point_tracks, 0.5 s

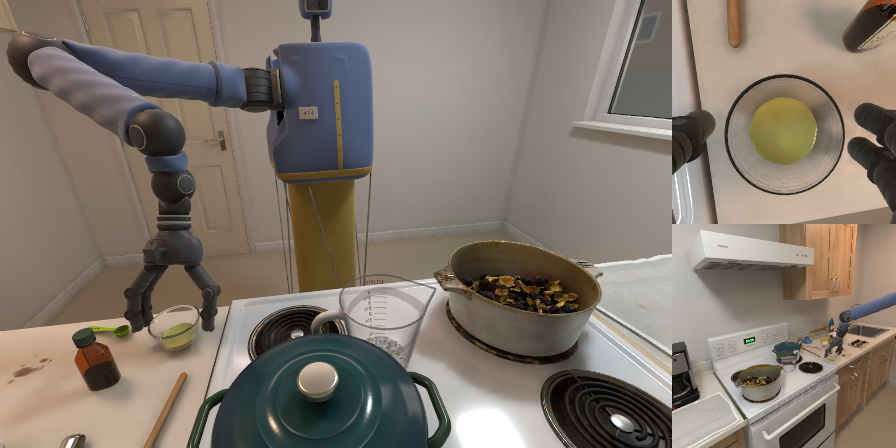R -316 187 614, -1 100 3, -100 -1 8, 110, tips 0 -67 177, 15 66 178, -15 66 178. Camera 464, -4 -91 -41
0: (173.6, 257.6, 0.611)
1: (206.0, 319.9, 0.609)
2: (142.5, 317.5, 0.619)
3: (0.000, -0.067, 0.177)
4: (0.015, 0.066, 0.178)
5: (-0.015, 0.066, 0.178)

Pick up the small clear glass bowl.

0: (173.7, 263.9, 0.612)
1: (202.6, 325.8, 0.610)
2: (146.1, 323.8, 0.620)
3: (0.000, -0.061, 0.177)
4: (0.015, 0.057, 0.178)
5: (-0.015, 0.057, 0.178)
